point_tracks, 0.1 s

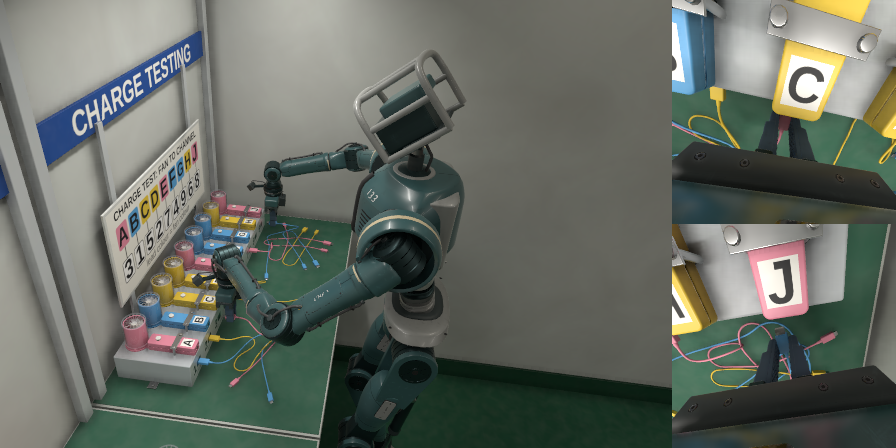R -234 -9 1877, -6 84 53, 5 -53 85, 15. L -304 265 1459, -6 85 53, 11 -52 85, 15. Base. Camera 1068, 6 -84 -53
0: (272.2, 192.3, 1.814)
1: (271.7, 222.9, 1.863)
2: (273.1, 218.0, 1.892)
10: (228.0, 281.8, 1.395)
11: (232.0, 310.2, 1.473)
12: (228.6, 318.3, 1.444)
base: (0.000, 0.000, 0.000)

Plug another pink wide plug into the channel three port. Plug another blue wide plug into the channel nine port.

0: (269.4, 194.2, 1.831)
1: (269.4, 223.3, 1.887)
2: (270.6, 220.5, 1.904)
10: (227.3, 283.1, 1.398)
11: (230.7, 313.0, 1.470)
12: (228.7, 317.7, 1.453)
